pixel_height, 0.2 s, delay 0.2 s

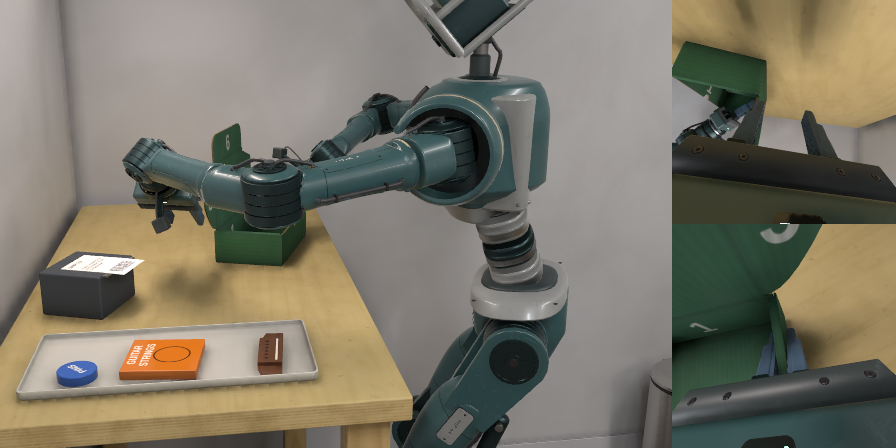R -158 483 1711, -68 72 13, 18 0 98, 9. L -288 408 1471, 14 68 72, -98 0 19, 50. Base. Camera 512, 0 27 96, 100 0 0

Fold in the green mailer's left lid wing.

R264225017500500500498 L198216102500500501504 B500500500
